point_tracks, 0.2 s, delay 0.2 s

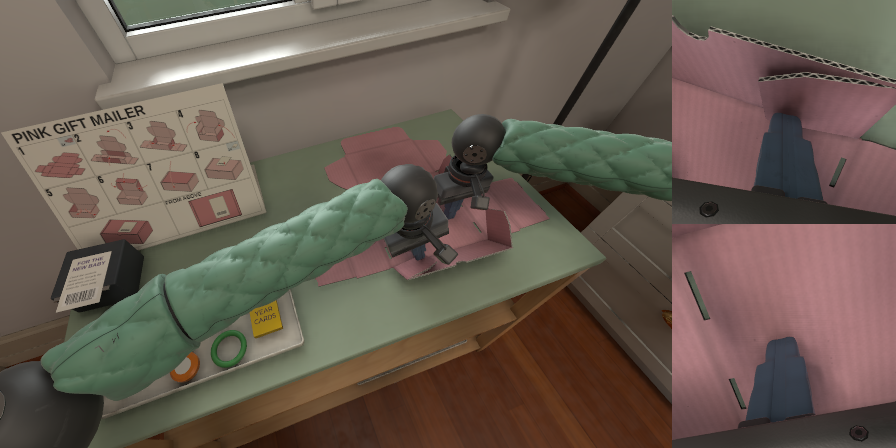R 268 -26 703, 6 60 80, -96 26 -12, 0. L 171 60 619, 31 51 80, -91 41 9, 0. Base. Camera 579, -6 -60 -80
0: (463.2, 174.9, 0.607)
1: (452.7, 210.8, 0.704)
2: (444.9, 213.0, 0.702)
10: (411.7, 222.5, 0.523)
11: (413.0, 254.0, 0.620)
12: (422.0, 250.2, 0.618)
base: (0.000, 0.000, 0.000)

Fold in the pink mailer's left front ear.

0: (462.1, 177.1, 0.612)
1: (451.9, 212.5, 0.709)
2: (444.2, 214.7, 0.707)
10: (397.4, 207.3, 0.540)
11: (401.0, 240.2, 0.637)
12: (409.7, 236.5, 0.635)
